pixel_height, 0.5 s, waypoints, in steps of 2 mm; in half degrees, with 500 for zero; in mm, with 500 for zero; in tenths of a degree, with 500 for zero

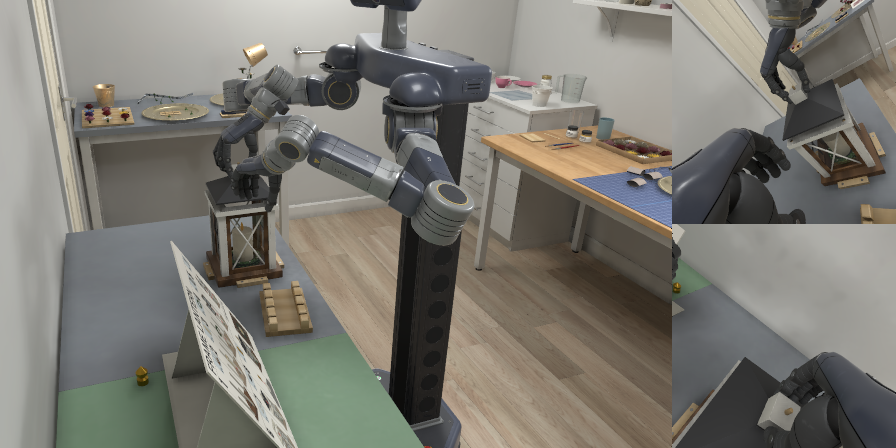R -231 516 1425, -1 100 -3, -93 -2 -38, 29, tips 16 24 125, 21 69 128, 4 68 128, -12 81 122, -27 82 109. L -152 509 1219, -13 98 17, 63 21 -74, 44, tips 15 -17 124, 21 -77 125, 4 -76 125, -13 -77 121, -28 -79 109. Base. Camera 1647, 1 42 91, 100 -2 0

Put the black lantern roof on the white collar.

R238175557500499499485t499512497i500495499m501492497r500500500 L260198569500500500499t500500500i500500500m500500500r500500500l500500500 B500500500
